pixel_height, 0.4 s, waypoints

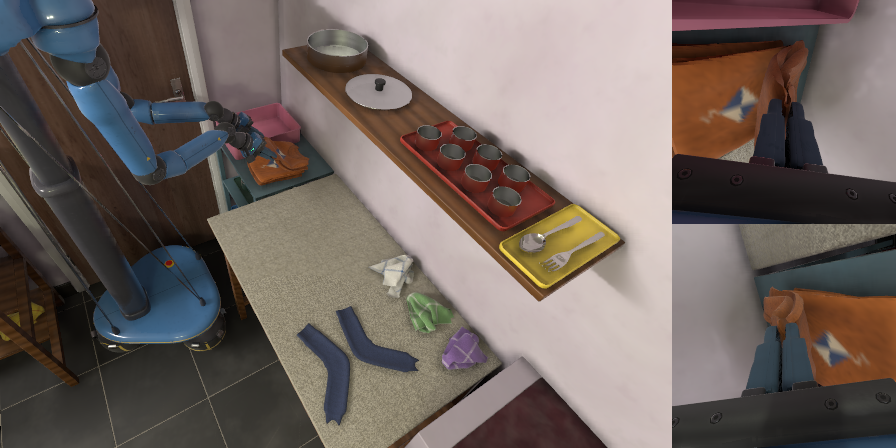R -184 999 1236, 68 67 30, -59 75 -31, 7. L -251 1000 1363, 70 66 27, 59 -74 31, 8. Base. Camera 1147, 5 75 66, 100 -7 0

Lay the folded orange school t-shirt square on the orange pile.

R265165105502500496498 L253145105502500496499 B500500500
